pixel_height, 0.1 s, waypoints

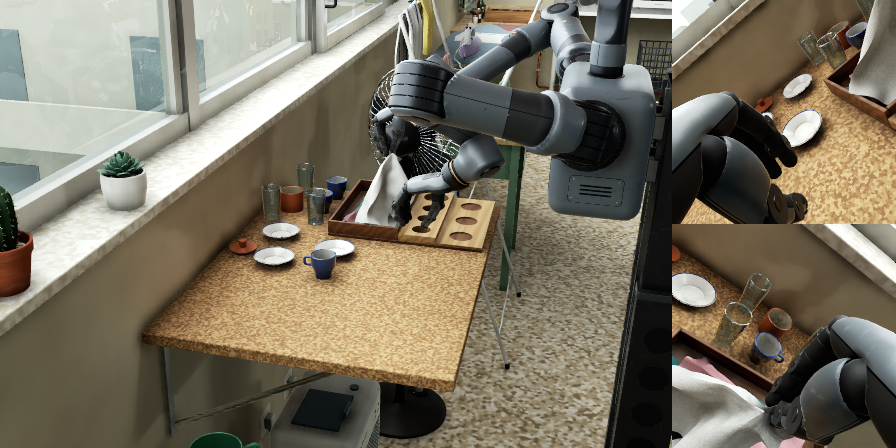R 130 612 1927, -1 100 -5, -94 1 33, 0, tips 14 39 123, 24 49 124, 6 51 126, -13 48 121. L 174 668 1617, -17 98 13, 89 21 -40, 24, tips 17 -26 123, 25 -67 124, 6 -67 124, -14 -66 121. Base. Camera 794, 0 39 92, 100 0 0

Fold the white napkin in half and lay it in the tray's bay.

R385149179499496501500t507534483i498481490m500486492r500500500 L416218124500500500501t500500500i500500500m500500500r500500500 B500500500
